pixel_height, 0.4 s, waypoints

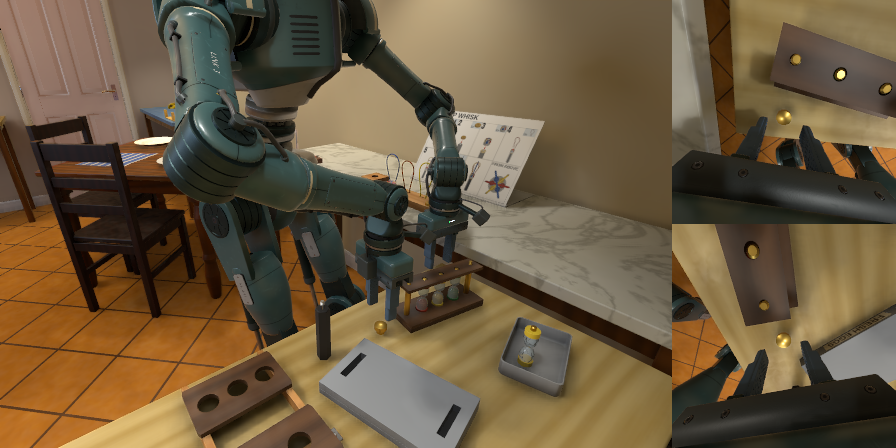R 81 420 559, 1 100 -2, 50 -2 -86, 46. L 232 421 731, 0 100 1, -87 1 -50, 46. Base. Camera 483, 0 41 91, 100 1 0

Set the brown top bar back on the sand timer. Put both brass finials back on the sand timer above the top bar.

R380323019 L435275018
